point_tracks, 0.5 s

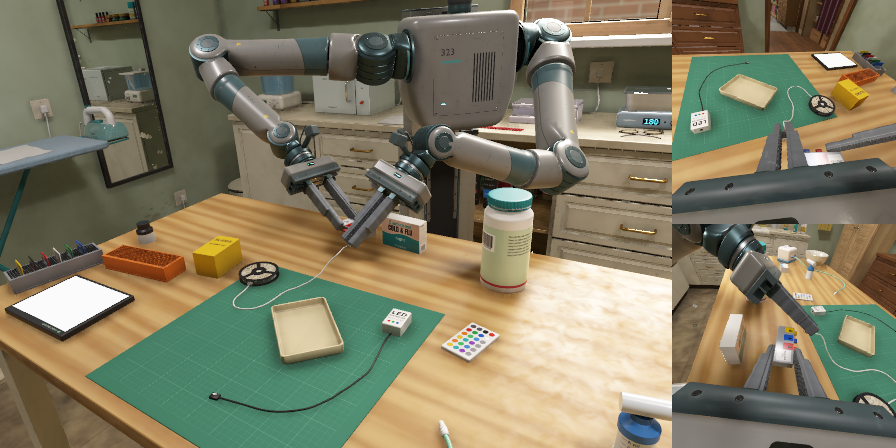R 21 -9 1037, 56 74 -38, -77 30 -56, 35. L 32 29 946, -65 75 -11, -65 -48 60, 9. Camera 483, -7 -92 -39
0: (314.7, 180.1, 1.083)
1: (354.4, 215.3, 1.052)
2: (335.0, 222.8, 1.021)
10: (390.1, 192.4, 0.959)
11: (346.4, 233.9, 0.955)
12: (356.1, 241.2, 0.937)

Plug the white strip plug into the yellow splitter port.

0: (314.8, 180.1, 1.083)
1: (352.7, 215.9, 1.049)
2: (336.8, 222.0, 1.024)
10: (378.2, 186.3, 0.988)
11: (343.4, 232.0, 0.965)
12: (350.4, 234.6, 0.951)
